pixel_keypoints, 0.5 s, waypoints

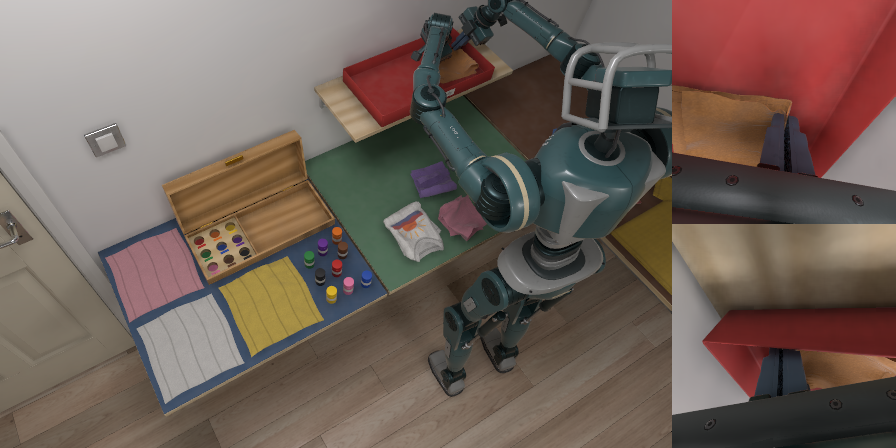R 393 -581 1802, -45 37 81, 47 87 -13, 2. L 313 -537 1776, 8 13 99, -47 -87 15, 3. Base. Camera 1570, 2 -54 -84

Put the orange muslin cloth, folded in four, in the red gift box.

R643196500616225501621240499 L599224500593241501598257500 B500500500
